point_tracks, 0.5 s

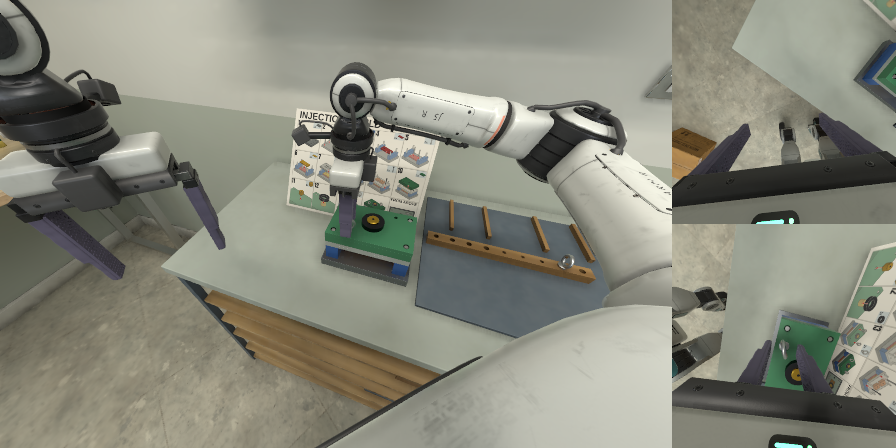R 27 -3 498, 0 71 70, 22 -69 69, 46. L -250 44 337, 0 71 70, 92 -28 28, 128. Base. Camera 492, 0 -71 -70
0: (349.2, 175.0, 0.414)
1: (344.2, 232.2, 0.475)
2: (349.6, 211.8, 0.521)
10: (113.4, 186.1, 0.253)
11: (221.1, 237.5, 0.358)
12: (109.7, 268.7, 0.316)
base: (0.000, 0.000, 0.000)

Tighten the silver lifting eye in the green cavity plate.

0: (349.2, 174.7, 0.414)
1: (359.2, 228.2, 0.483)
2: (335.5, 215.0, 0.514)
10: (113.5, 186.4, 0.253)
11: (221.1, 237.7, 0.358)
12: (109.8, 268.8, 0.316)
